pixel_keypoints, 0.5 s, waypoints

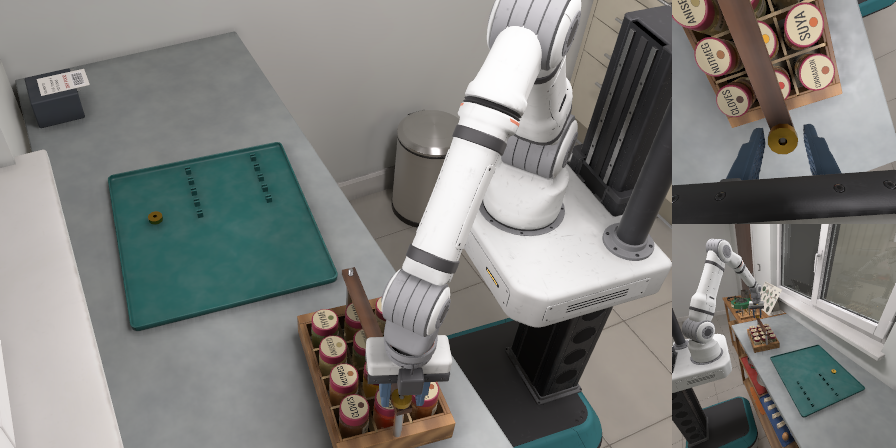R 97 252 1036, -1 70 71, 100 -3 4, 40. Base. Camera 1071, 0 -70 -71

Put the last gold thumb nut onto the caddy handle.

R561663492534738491577732494 B500500500
